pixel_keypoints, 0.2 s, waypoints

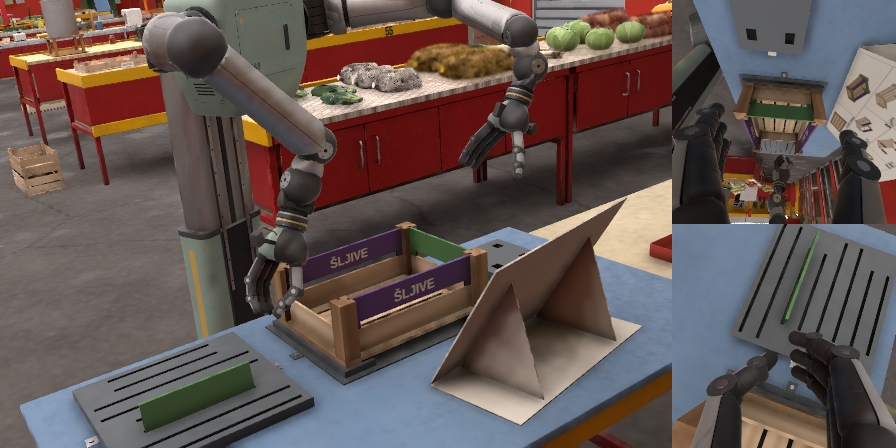R -120 153 1366, -23 97 -6, -84 -17 51, 14, tips 0 -16 145, 23 14 147, 0 15 146, -23 15 146. L 352 -131 1657, -35 94 4, 55 24 -80, 126, tips 0 76 145, 23 -74 147, 0 -74 147, -23 -74 147. Base. Camera 722, -10 -94 -34

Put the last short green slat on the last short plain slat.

R430550476418648479406640481t500500500i500500500m500501500r500500500 L674337500679421500632403500t500500500m500500500r500500500 B500500500
